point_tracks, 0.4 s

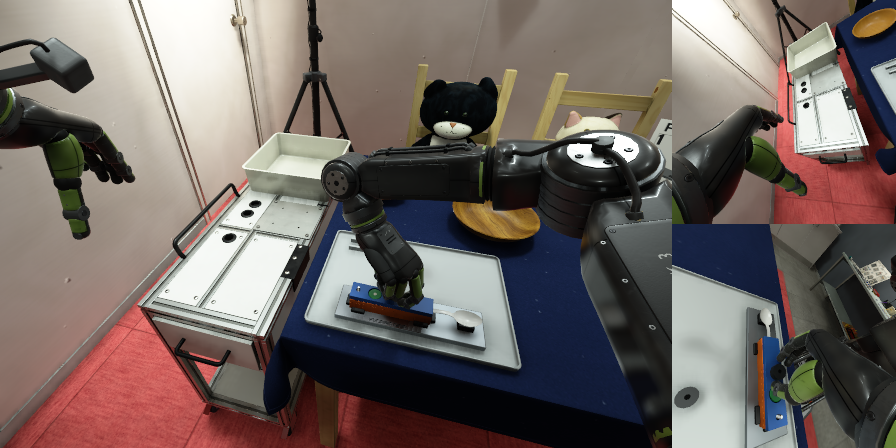R 103 117 550, 0 78 63, 71 44 -55, 31, tips 15 24 124, 24 70 125, 6 70 125, -10 40 66, -22 39 60. L -293 -32 389, 0 77 63, 12 63 -77, 96, tips 15 12 123, 21 -106 124, 4 -106 125, -13 -107 122, -28 -104 102. Base. Camera 518, 0 -77 -63
0: (401.9, 238.8, 0.474)
1: (381.5, 281.0, 0.563)
2: (404.8, 297.0, 0.536)
3: (0.015, 0.024, 0.124)
4: (0.024, 0.070, 0.125)
5: (0.006, 0.070, 0.125)
6: (-0.010, 0.040, 0.066)
7: (-0.022, 0.039, 0.060)
10: (47.0, 100.0, 0.313)
11: (79.4, 226.9, 0.344)
12: (122.1, 174.3, 0.433)
13: (0.015, 0.012, 0.123)
14: (0.021, -0.106, 0.124)
15: (0.004, -0.106, 0.125)
16: (-0.013, -0.107, 0.122)
17: (-0.028, -0.104, 0.102)
base: (0.000, 0.000, 0.000)

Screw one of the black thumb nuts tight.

0: (402.0, 238.4, 0.475)
1: (381.7, 280.9, 0.564)
2: (405.4, 296.0, 0.538)
7: (-0.021, 0.039, 0.060)
10: (47.7, 100.1, 0.313)
11: (79.8, 226.9, 0.345)
12: (122.4, 174.4, 0.434)
